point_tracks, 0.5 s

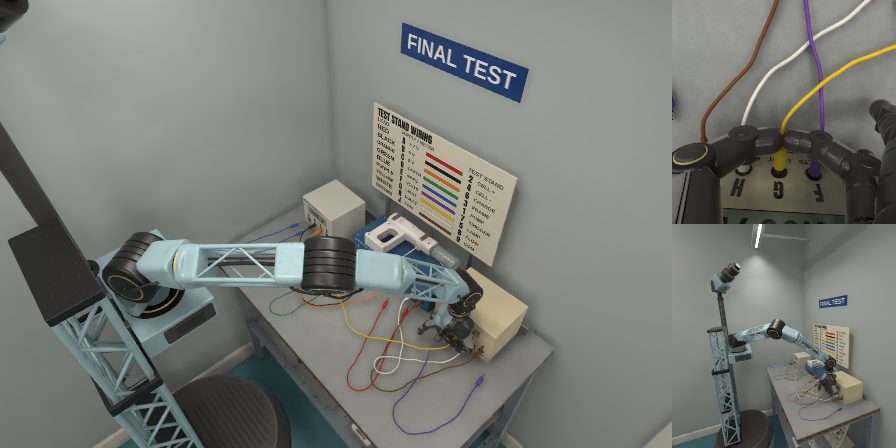R 360 374 1451, 5 71 70, -69 -48 54, 0, tips 0 -13 159, 30 94 176, 0 7 161, -30 94 176. Camera 1326, -4 -72 -69
0: (454.3, 320.3, 1.366)
1: (451.9, 343.7, 1.445)
2: (446.7, 339.8, 1.456)
3: (0.000, -0.013, 0.159)
4: (0.030, 0.094, 0.176)
5: (0.000, 0.007, 0.161)
6: (-0.030, 0.094, 0.176)

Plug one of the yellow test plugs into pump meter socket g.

0: (455.3, 319.8, 1.367)
1: (454.4, 341.4, 1.450)
2: (449.0, 337.7, 1.460)
3: (0.000, -0.007, 0.155)
5: (0.000, -0.002, 0.155)
6: (-0.030, 0.095, 0.176)
